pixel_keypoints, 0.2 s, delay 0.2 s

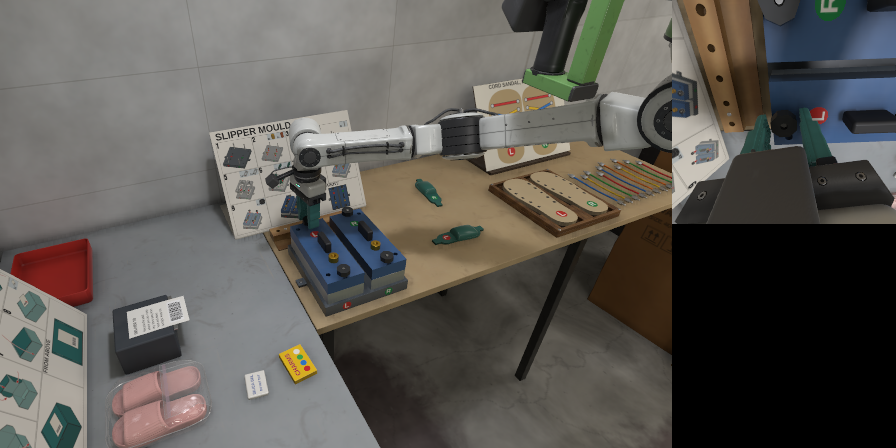R -70 -13 1101, -1 82 58, 56 48 -67, 38. Base. Camera 717, 1 -81 -58

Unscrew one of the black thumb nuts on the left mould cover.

R470431499468485495476497505
